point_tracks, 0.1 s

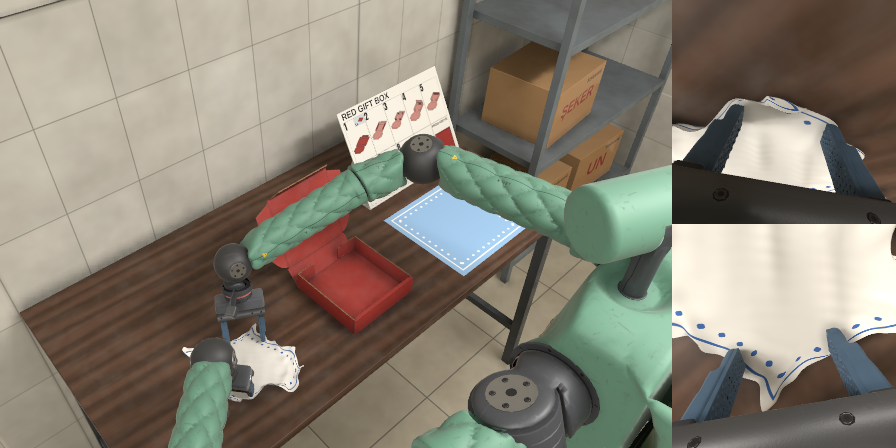R -218 275 1475, 7 90 43, -98 14 -15, 72. L -229 369 1372, 4 50 86, -99 -9 10, 68. Base. Camera 1214, 0 -74 -68
0: (237.7, 295.1, 1.423)
1: (263.5, 334.3, 1.482)
2: (225.0, 340.9, 1.468)
10: (221.5, 372.5, 1.268)
11: (213.2, 385.8, 1.377)
12: (251.7, 390.4, 1.368)
base: (0.000, 0.000, 0.000)

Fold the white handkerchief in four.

0: (237.9, 296.7, 1.433)
1: (264.4, 335.0, 1.493)
2: (225.0, 342.1, 1.478)
10: (222.1, 376.3, 1.271)
11: (212.7, 389.7, 1.379)
12: (253.3, 394.5, 1.370)
